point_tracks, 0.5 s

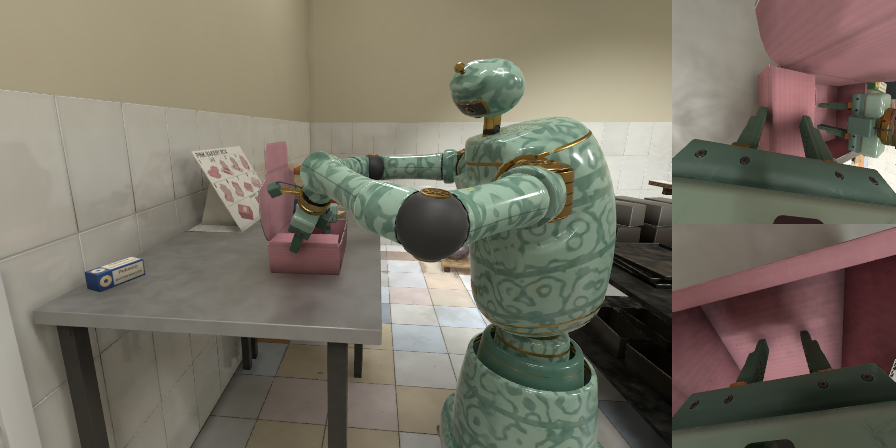R -55 63 1037, -3 98 17, 99 5 -9, 45. L -85 36 861, -30 63 71, 30 -65 70, 47. Base. Camera 1131, 0 -97 -25
0: (316.3, 202.7, 1.016)
1: (303.8, 244.7, 1.040)
2: (326.9, 246.0, 1.034)
10: (311.5, 203.8, 0.775)
11: (303.4, 228.9, 0.884)
12: (292.9, 248.4, 0.837)
base: (0.000, 0.000, 0.000)

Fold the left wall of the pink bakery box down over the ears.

0: (317.0, 207.7, 1.020)
1: (304.0, 249.4, 1.044)
2: (327.2, 250.8, 1.038)
10: (320.7, 211.4, 0.850)
11: (300.2, 249.7, 0.914)
12: (294.6, 259.0, 0.850)
